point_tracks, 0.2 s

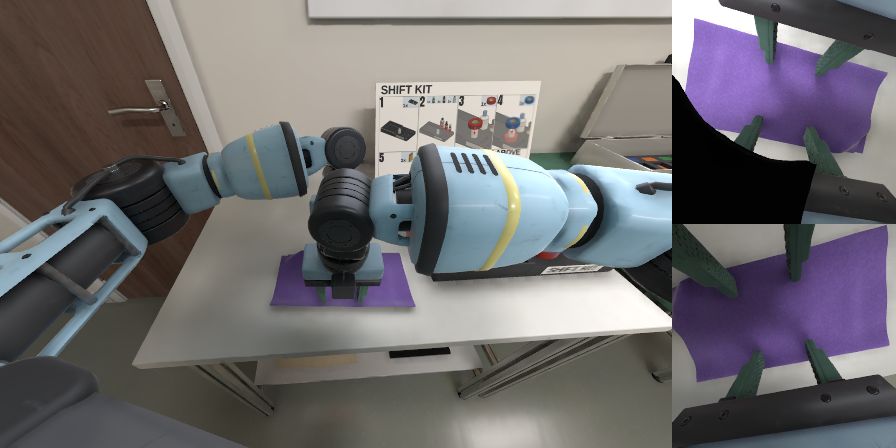R 10 127 402, 1 68 73, 100 -1 0, 56. L 7 62 467, -1 92 39, -100 0 -1, 56. Base. Head 14 43. Camera 386, 0 -73 -68
0: (341.8, 254.8, 0.315)
1: (319.7, 293.6, 0.402)
2: (361.9, 293.3, 0.402)
10: (339.2, 196.9, 0.420)
11: (320.1, 252.5, 0.466)
12: (356.7, 252.6, 0.467)
base: (0.000, 0.000, 0.000)
head: (0.244, 0.751)

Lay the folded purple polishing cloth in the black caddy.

0: (341.9, 258.5, 0.320)
1: (320.0, 295.9, 0.407)
2: (361.7, 295.6, 0.407)
10: (339.2, 200.2, 0.425)
11: (320.3, 254.9, 0.472)
12: (356.5, 254.9, 0.472)
